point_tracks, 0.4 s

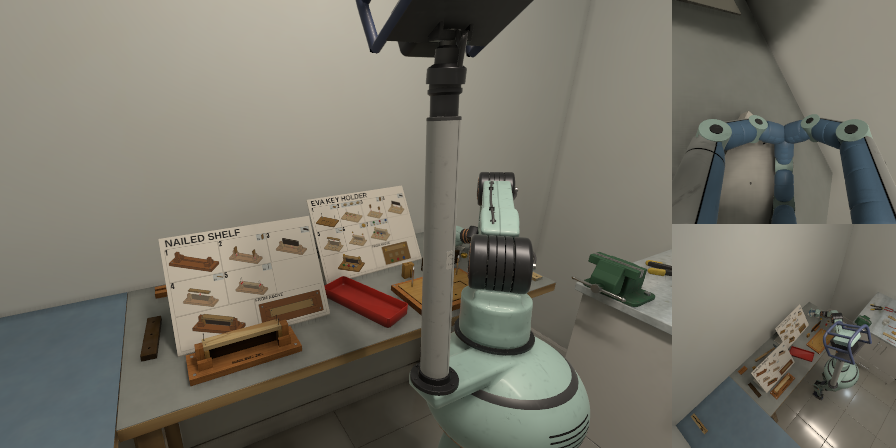R 416 54 1568, -63 4 77, 58 -64 50, 0, tips 0 -6 132, 6 3 133, -6 3 132. Base. Camera 634, 0 -94 -35
0: (456.3, 235.2, 1.475)
1: (430.5, 237.1, 1.563)
2: (432.6, 234.0, 1.573)
3: (0.000, -0.006, 0.132)
4: (0.006, 0.003, 0.133)
5: (-0.006, 0.003, 0.132)
base: (0.000, 0.000, 0.000)

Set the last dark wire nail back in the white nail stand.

0: (456.8, 236.0, 1.474)
1: (431.0, 237.7, 1.562)
2: (433.0, 234.7, 1.572)
3: (0.000, -0.004, 0.130)
4: (0.002, 0.001, 0.129)
5: (-0.003, 0.001, 0.130)
